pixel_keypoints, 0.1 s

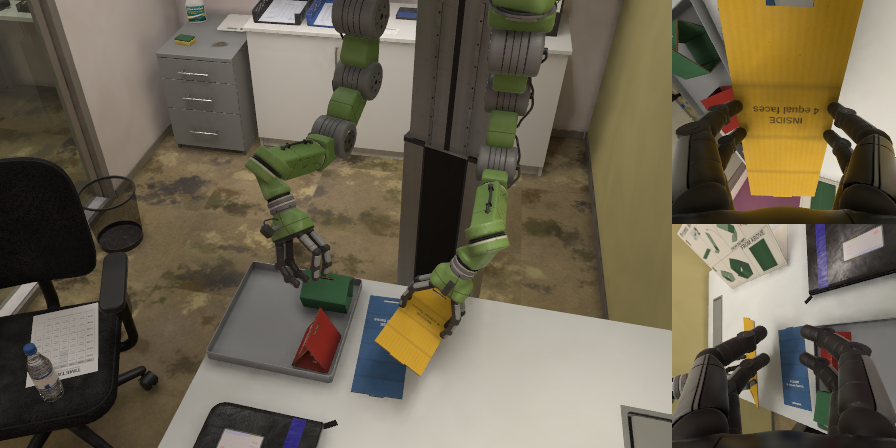R -57 112 1359, 36 93 2, -79 30 53, 36, tips 19 -26 146, 18 26 147, -18 26 146, -18 -26 146. L 208 206 1454, -42 70 57, 79 59 -15, 95, tips 19 56 148, 18 -55 148, -18 -55 147, -18 58 147. Base. Camera 1250, -2 -76 -64

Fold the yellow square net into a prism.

R453500500482572501464581499i500499500m500499500r500500500 L600574499585644498553599496t500475499i500538496m500540495r500458497 B500500500
